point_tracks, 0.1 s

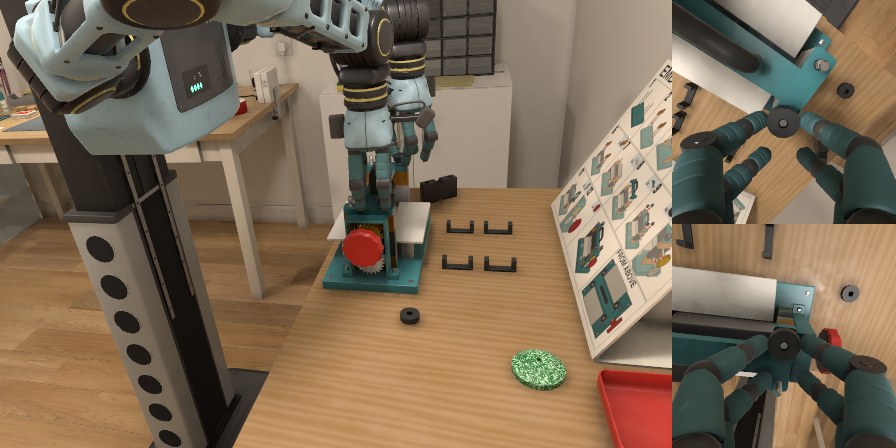R 55 -43 746, 11 88 46, -12 47 -87, 25, tips 19 -20 131, 19 21 132, -19 20 131, -19 -19 131. L 131 -127 892, 10 88 46, -32 -41 86, 24, tips 18 20 132, 19 -21 131, -19 -19 131, -19 20 131. Base. Camera 1257, -10 -88 -46
0: (366.2, 114.3, 0.691)
1: (373.2, 187.5, 0.766)
2: (371.5, 200.3, 0.726)
3: (0.019, -0.020, 0.131)
4: (0.019, 0.021, 0.132)
5: (-0.019, 0.020, 0.131)
6: (-0.019, -0.019, 0.131)
10: (406.3, 82.8, 0.837)
11: (403.4, 147.6, 0.911)
12: (414.5, 154.8, 0.873)
13: (0.018, 0.020, 0.132)
14: (0.019, -0.021, 0.131)
15: (-0.019, -0.019, 0.131)
16: (-0.019, 0.020, 0.131)
base: (0.000, 0.000, 0.000)

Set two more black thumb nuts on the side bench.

0: (366.8, 115.5, 0.687)
1: (371.0, 191.2, 0.755)
2: (374.8, 199.3, 0.729)
3: (0.019, -0.015, 0.129)
4: (0.019, 0.013, 0.129)
5: (-0.019, 0.014, 0.129)
6: (-0.019, -0.013, 0.129)
10: (405.1, 82.6, 0.841)
11: (402.6, 148.9, 0.907)
12: (412.9, 152.5, 0.885)
13: (0.018, 0.012, 0.129)
14: (0.019, -0.010, 0.127)
15: (-0.019, -0.009, 0.127)
16: (-0.019, 0.010, 0.127)
